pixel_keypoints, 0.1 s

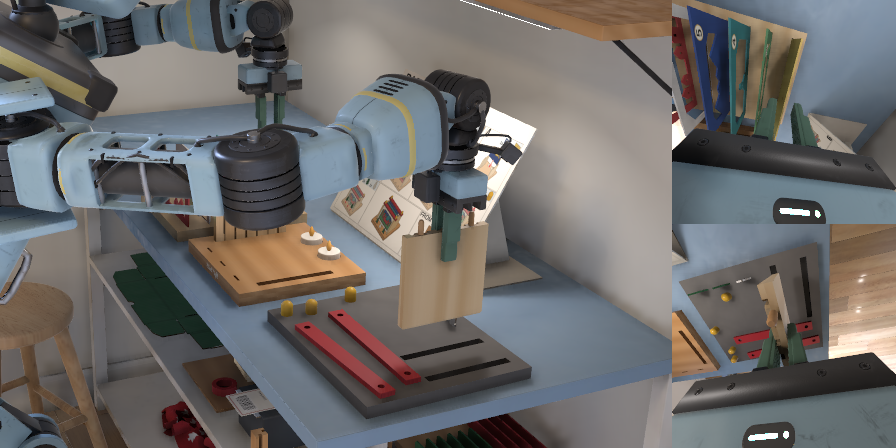R 147 34 1516, -3 93 36, 46 33 -82, 11. L -124 -183 2111, -2 93 36, 90 -14 41, 22. Base. Camera 1535, 3 -93 -36

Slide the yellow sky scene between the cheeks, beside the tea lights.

R586394523576512519584520525 L434262500444354500424357500 B500500500
